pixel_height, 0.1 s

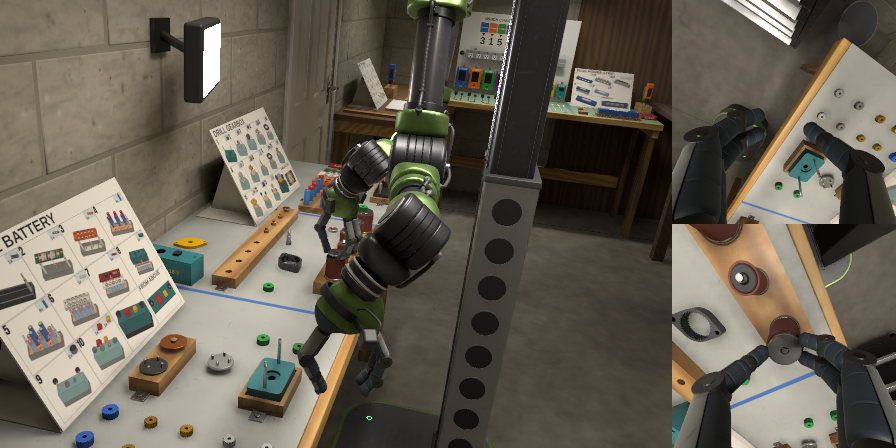R 44 549 1249, 0 100 0, 80 0 -60, 31, tips 0 -25 146, 12 25 147, -12 22 147. L 49 496 680, 0 100 0, -98 0 -19, 43, tips 0 30 145, 12 -29 146, -12 -29 147. Base. Camera 648, 3 36 93, 100 -8 0

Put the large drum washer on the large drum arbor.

R335249099500500500506t500496500i500503500m500503500 L342381153500500500501i500500500m500501500 B500500500
